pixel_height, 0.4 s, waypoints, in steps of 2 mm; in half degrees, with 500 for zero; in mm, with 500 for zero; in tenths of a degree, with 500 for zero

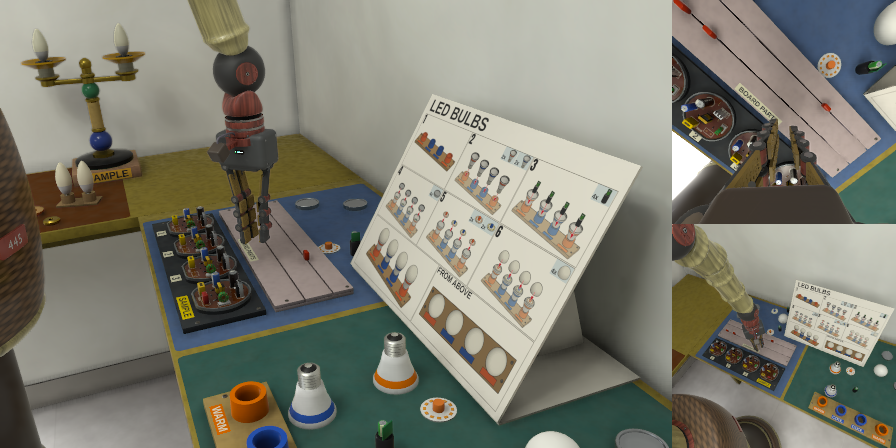R -165 433 1022, -1 100 0, 92 1 -39, 18. Base. Camera 1286, -2 39 92, 100 6 0

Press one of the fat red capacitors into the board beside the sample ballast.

R300228426500418499500 B500500500
